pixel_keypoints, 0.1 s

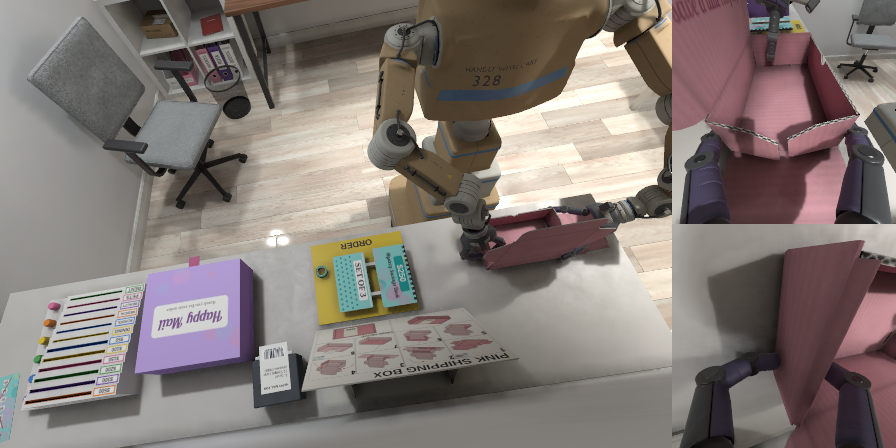R 438 94 963, 48 53 70, 87 -38 -31, 11, tips 0 -12 128, 0 16 132. L 640 26 954, -81 36 46, -13 -88 46, 126, tips 0 74 146, 0 -75 146. Base. Camera 1767, -12 -44 -89

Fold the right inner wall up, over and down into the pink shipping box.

R640514498643548498650544502t500505499i500484489 L765489500706479500727546500t500502499i500499499 B500500500
